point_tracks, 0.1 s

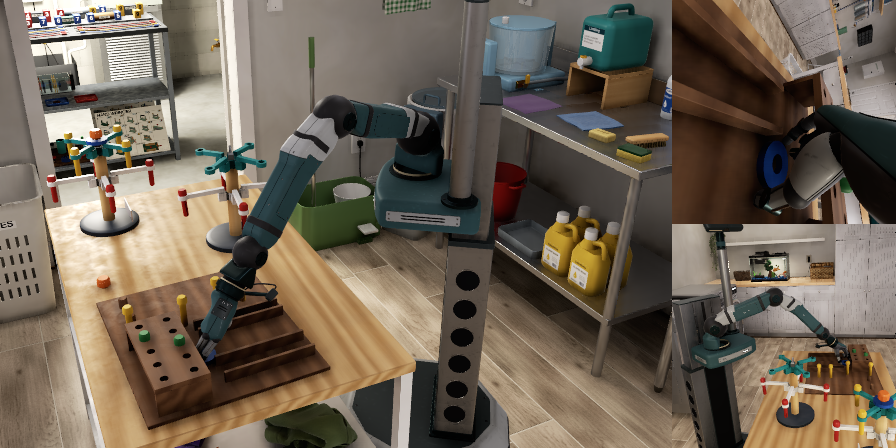R -284 277 1547, -44 75 49, -20 45 -87, 47, tips 15 4 124, 15 90 125, 6 43 74. Base. Camera 978, 0 -89 -46
0: (222.9, 313.4, 1.488)
1: (207.9, 342.8, 1.576)
2: (196.6, 361.8, 1.518)
3: (0.015, 0.004, 0.124)
4: (0.015, 0.090, 0.125)
5: (0.006, 0.043, 0.074)
base: (0.000, 0.000, 0.000)

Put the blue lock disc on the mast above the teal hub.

0: (223.0, 313.3, 1.488)
1: (207.4, 343.5, 1.573)
2: (197.2, 360.7, 1.520)
3: (0.015, 0.010, 0.124)
4: (0.015, 0.084, 0.125)
5: (0.007, 0.043, 0.074)
